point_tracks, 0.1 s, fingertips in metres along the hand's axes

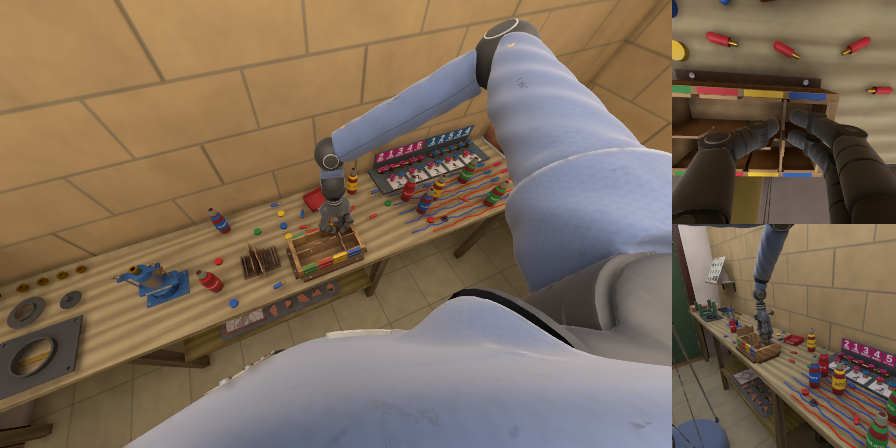R 2 15 947, 5 53 85, 92 -35 17, 12, tips 0 -18 176, 15 17 178, -15 17 178. Base. Head -15 57. Camera 1728, 0 -54 -84
0: (334.0, 209.2, 0.845)
1: (331.8, 228.1, 0.944)
2: (339.2, 225.3, 0.949)
3 thumb: (0.000, -0.018, 0.176)
4 index: (0.015, 0.017, 0.178)
5 middle: (-0.015, 0.017, 0.178)
base: (0.000, 0.000, 0.000)
head: (-0.260, 0.994)

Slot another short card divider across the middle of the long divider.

0: (330.7, 205.1, 0.815)
1: (328.7, 225.1, 0.914)
2: (336.4, 222.2, 0.919)
5 middle: (-0.015, 0.016, 0.178)
